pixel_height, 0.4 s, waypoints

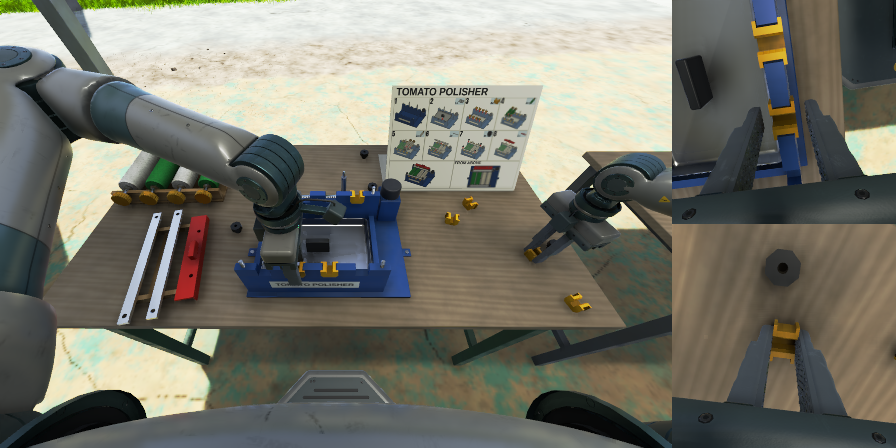R 517 556 333, 0 100 0, 22 0 -98, 22. L -83 463 242, 0 100 0, -1 0 -100, 42. Base. Head 0 52. Camera 567, 0 79 61, 100 0 0

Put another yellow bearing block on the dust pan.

R536249029501501500478 L292242160500499500500 B500500500 E501500
